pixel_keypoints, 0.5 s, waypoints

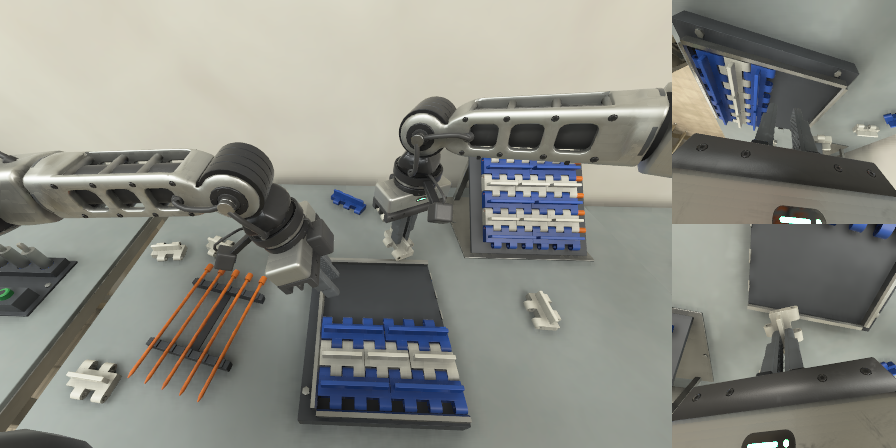R 121 21 480, 0 70 71, -92 27 -27, 5. L -9 89 396, 44 64 64, 0 -71 71, 21. Base. Head 10 45. Camera 454, 0 -71 -71

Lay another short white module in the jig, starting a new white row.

R549462364542539394536550382 L348454636394519623388545632 B500500500
